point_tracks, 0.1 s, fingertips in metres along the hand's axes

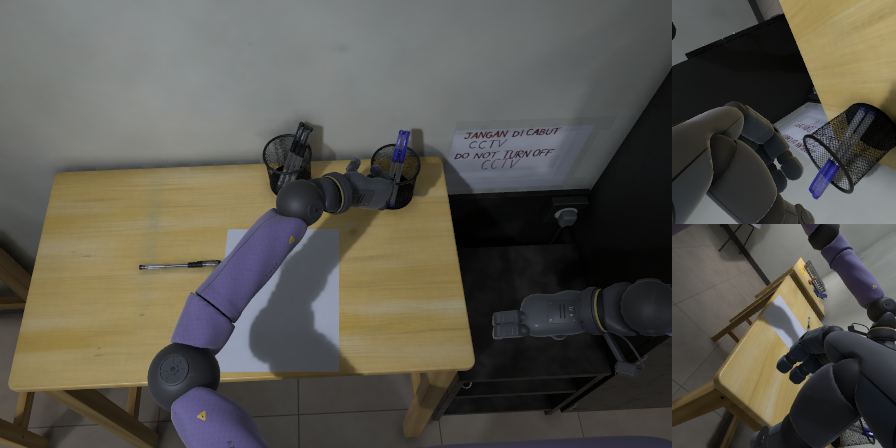R 290 165 935, -13 28 95, -99 -9 -11, 60, tips 17 2 105, 26 78 107, 7 78 107. L 68 -86 1034, 20 -59 78, -93 -37 -5, 17, tips 13 -3 105, 26 -36 98, 7 -36 98. Camera 1012, -1 -50 -87
0: (558.5, 318.8, 0.821)
1: (545.1, 330.3, 0.940)
2: (496.5, 326.6, 0.931)
3 thumb: (0.017, 0.002, 0.105)
4 index: (0.026, 0.078, 0.107)
5 middle: (0.007, 0.078, 0.107)
10: (362.8, 213.8, 0.941)
11: (364.3, 169.2, 1.033)
12: (384.2, 177.4, 1.035)
13 thumb: (0.013, -0.003, 0.105)
14 index: (0.026, -0.036, 0.098)
15 middle: (0.007, -0.036, 0.098)

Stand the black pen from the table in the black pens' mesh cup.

0: (558.5, 318.9, 0.821)
1: (545.1, 330.3, 0.940)
2: (496.5, 326.6, 0.931)
3 thumb: (0.017, 0.003, 0.105)
10: (351.4, 216.0, 0.934)
11: (354.4, 175.8, 1.032)
12: (373.3, 186.6, 1.036)
13 thumb: (0.013, -0.002, 0.105)
15 middle: (0.007, -0.035, 0.098)
